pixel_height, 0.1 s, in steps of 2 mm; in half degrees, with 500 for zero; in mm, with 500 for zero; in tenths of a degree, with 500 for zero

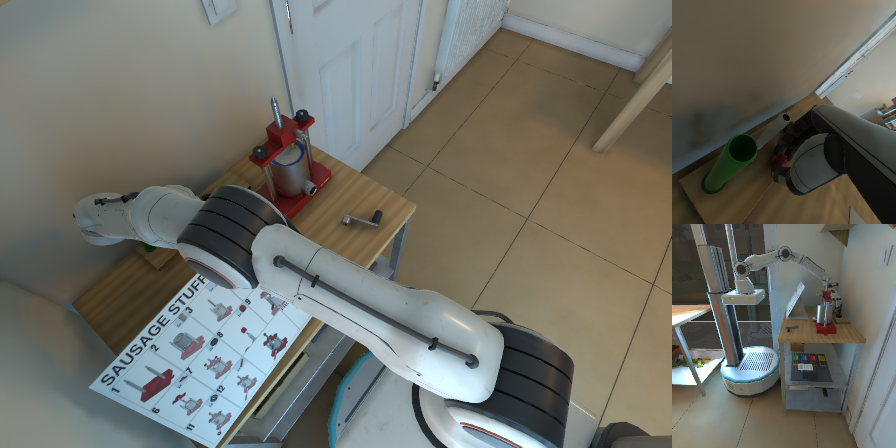R -445 811 492, 0 100 0, 30 0 95, 18, tips 21 46 176, 34 85 178, 9 85 178, -14 58 85, -30 58 77. Base. Camera 1614, -4 86 52, 100 5 0

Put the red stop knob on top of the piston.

R183223409500500500485t500509497i499494498m500496499r500501496l500501497 B500500500
